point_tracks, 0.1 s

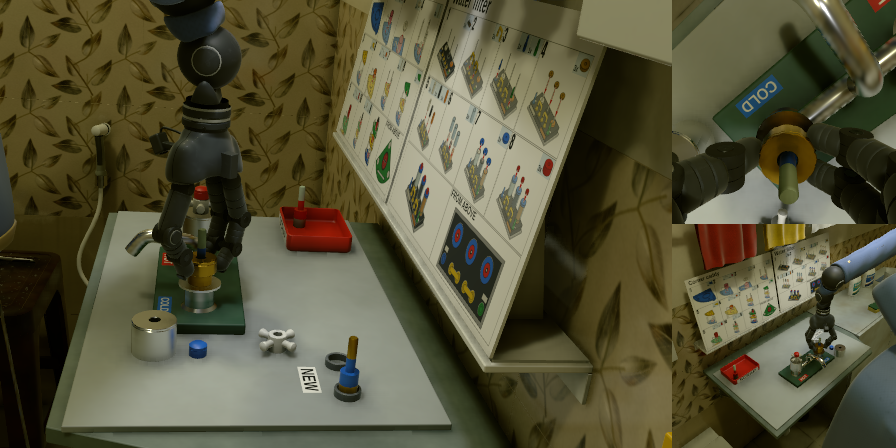R -179 45 1086, -10 94 33, 55 -22 80, 30, tips 0 -26 175, 15 26 177, -15 27 178. Camera 510, 10 -94 -33
0: (202.8, 169.8, 1.047)
1: (184.9, 262.5, 1.066)
2: (211.2, 252.9, 1.107)
3: (0.000, -0.026, 0.175)
4: (0.015, 0.026, 0.177)
5: (-0.015, 0.027, 0.178)

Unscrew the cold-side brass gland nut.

0: (205.0, 170.2, 1.047)
1: (196.2, 262.7, 1.070)
2: (204.5, 253.5, 1.103)
3: (0.000, 0.006, 0.160)
4: (0.015, -0.001, 0.167)
5: (-0.015, 0.000, 0.168)
